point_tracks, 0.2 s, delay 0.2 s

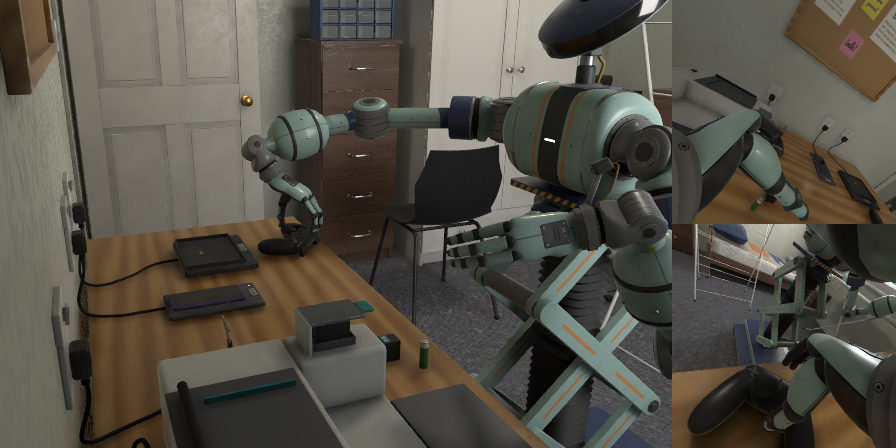R -92 1 1565, 2 93 37, 95 10 -30, 79, tips 15 -1 124, 21 92 125, 4 94 125, -12 92 122. L 218 21 940, -60 15 79, 77 -15 62, 96, tips 15 12 123, 21 -106 124, 4 -106 125, -13 -107 122. Camera 552, 0 -95 -31
0: (296.4, 177.9, 1.521)
1: (280.4, 221.4, 1.580)
2: (317.1, 225.2, 1.550)
3: (0.015, -0.001, 0.124)
4: (0.021, 0.092, 0.125)
5: (0.004, 0.094, 0.125)
6: (-0.012, 0.092, 0.122)
10: (547.4, 225.2, 0.846)
11: (501.9, 230.9, 0.976)
12: (453.9, 243.5, 0.905)
13: (0.015, 0.012, 0.123)
14: (0.021, -0.106, 0.124)
15: (0.004, -0.106, 0.125)
16: (-0.013, -0.107, 0.122)

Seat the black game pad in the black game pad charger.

0: (296.7, 189.5, 1.530)
1: (282.2, 232.4, 1.588)
2: (315.7, 236.2, 1.561)
3: (0.015, 0.003, 0.124)
4: (0.021, 0.091, 0.125)
5: (0.004, 0.091, 0.125)
6: (-0.012, 0.091, 0.122)
10: (547.5, 225.3, 0.846)
11: (501.9, 230.9, 0.976)
12: (453.9, 243.5, 0.905)
